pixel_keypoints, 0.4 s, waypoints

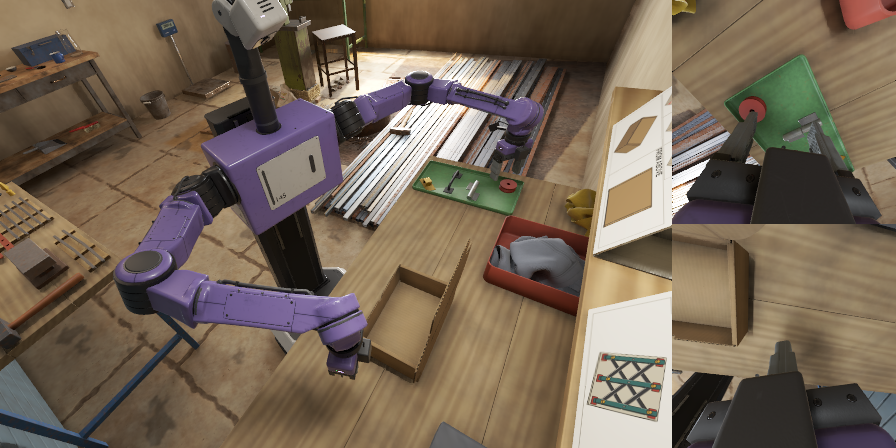R 31 299 659, 13 70 71, -23 71 -66, 0. L 569 -173 1057, 12 70 70, -95 28 -12, 73. Base. Camera 815, -13 -70 -71

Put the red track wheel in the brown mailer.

R508675499515702502513721496 L687370564665421559690410559
